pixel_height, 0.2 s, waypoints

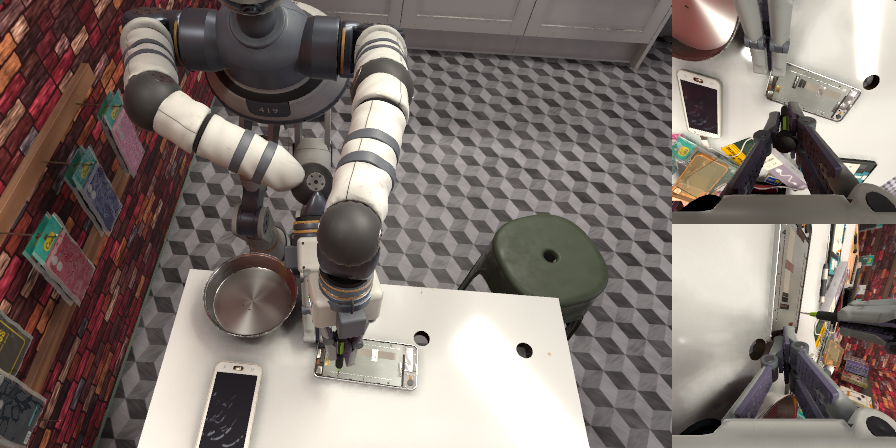R -15 722 314, 5 55 -83, 4 -83 -55, 0. L 18 656 262, -2 99 -15, 98 5 20, 10. Camera 745, 2 81 59, 100 -2 0

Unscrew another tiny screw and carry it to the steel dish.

R316331020501500500500 L339346089498604485490
